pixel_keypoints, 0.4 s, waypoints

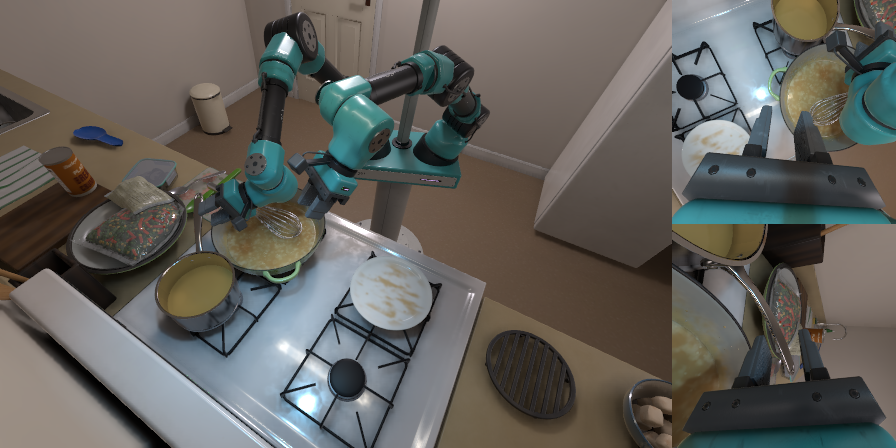R -313 -26 768, -91 39 13, -35 -55 -76, 36. L -50 -36 632, -53 71 46, -43 -70 57, 30. Camera 730, 1 -65 -76

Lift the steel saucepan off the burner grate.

R417458513383496513369477513 L504405502466462500476487499
